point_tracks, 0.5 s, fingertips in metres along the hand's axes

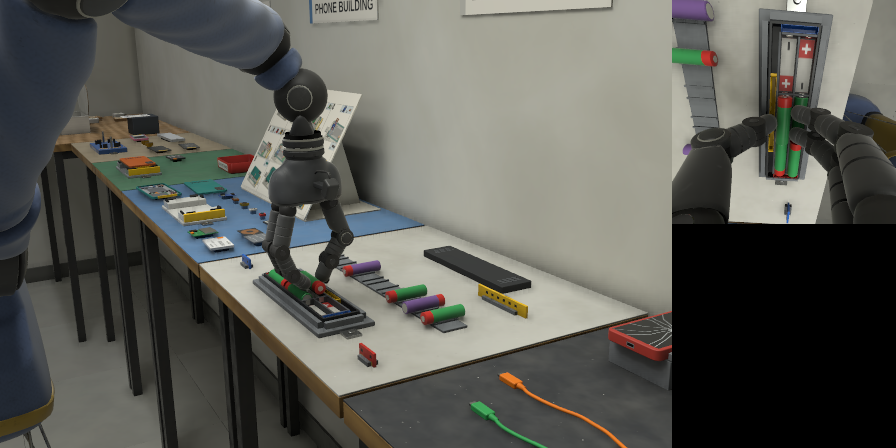R -39 73 1112, 4 97 26, -89 15 -43, 16, tips 0 -20 176, 15 18 178, -15 18 178. Base. Camera 402, -3 -97 -25
0: (305.1, 193.6, 1.081)
1: (319.9, 269.0, 1.119)
2: (298.5, 273.3, 1.104)
3 thumb: (0.000, -0.020, 0.176)
4 index: (0.015, 0.018, 0.178)
5 middle: (-0.015, 0.018, 0.178)
base: (0.000, 0.000, 0.000)

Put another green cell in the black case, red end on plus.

0: (308.1, 186.8, 1.080)
1: (323.7, 262.3, 1.119)
2: (300.6, 266.8, 1.103)
3 thumb: (0.000, -0.021, 0.176)
4 index: (0.015, 0.021, 0.178)
5 middle: (-0.015, 0.020, 0.178)
